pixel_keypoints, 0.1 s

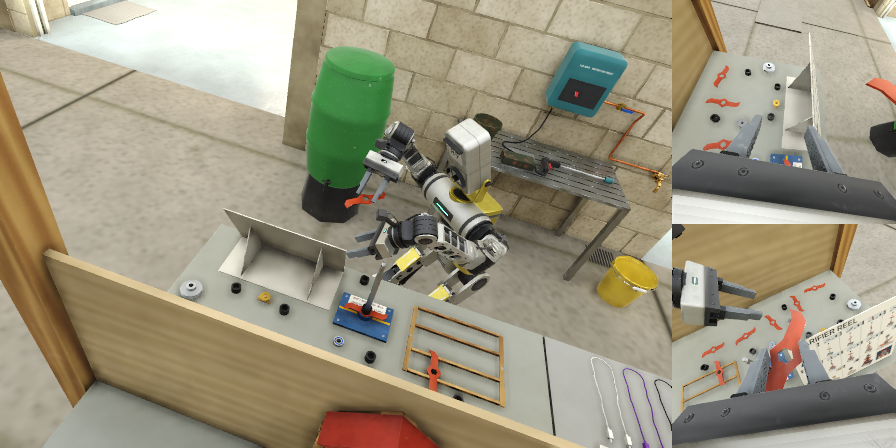R 93 -86 1216, -50 87 -5, -84 -46 28, 41. L 55 61 1131, -79 23 57, 36 -58 73, 60. Base. Camera 1169, 18 -73 -66

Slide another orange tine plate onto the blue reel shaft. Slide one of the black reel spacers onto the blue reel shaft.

R550403500538461501523449499 L556518500 B502500557
